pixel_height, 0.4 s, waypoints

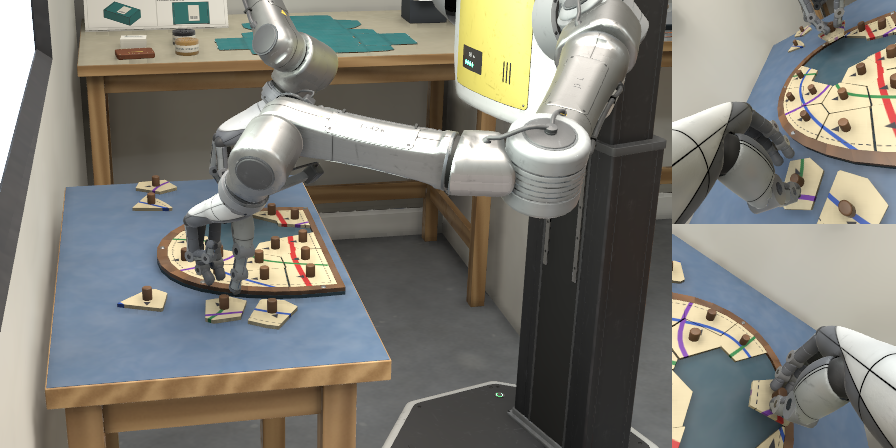R -147 609 1709, 0 100 1, -100 0 -5, 6, tips 17 39 134, 26 61 136, 6 62 135, -11 45 64. L -146 628 1403, 1 100 1, 70 0 -72, 29, tips 15 -28 134, 26 -74 136, 7 -74 135, -11 -44 71. Base. Camera 679, 0 36 93, 100 -1 0

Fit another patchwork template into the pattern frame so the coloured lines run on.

R261191071499432500494t499505498i500497499m500497499r500500501 L223281046499497500500t500500500i500500500m500500500r500500499 B500500500
